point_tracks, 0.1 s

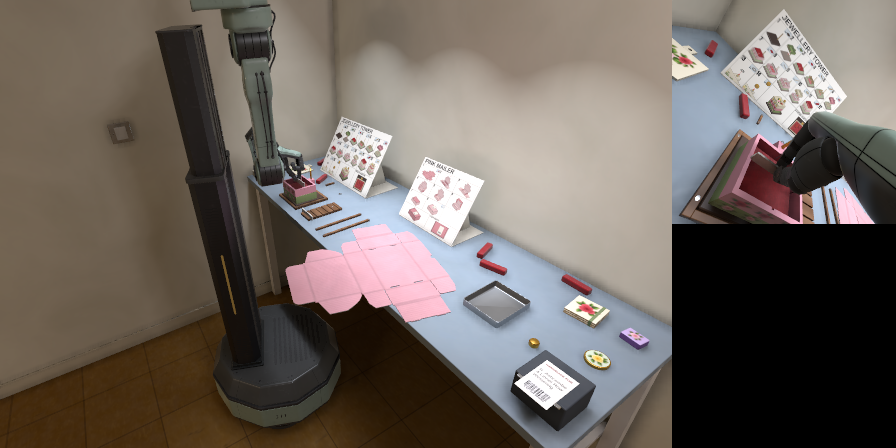R -179 -215 1805, 25 89 37, 90 -36 26, 0, tips 20 48 149, 22 66 151, 8 53 82, -14 49 72. Base. Camera 824, -5 -86 -50
0: (288.0, 150.4, 1.760)
1: (293.6, 176.5, 1.802)
2: (297.7, 175.0, 1.807)
3: (0.020, 0.048, 0.149)
4: (0.022, 0.066, 0.151)
5: (0.008, 0.053, 0.082)
6: (-0.014, 0.049, 0.072)
base: (0.000, 0.000, 0.000)

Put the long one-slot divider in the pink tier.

0: (288.1, 151.3, 1.762)
1: (293.7, 177.3, 1.804)
2: (297.7, 175.9, 1.810)
3: (0.021, 0.053, 0.148)
4: (0.023, 0.060, 0.149)
6: (-0.014, 0.049, 0.073)
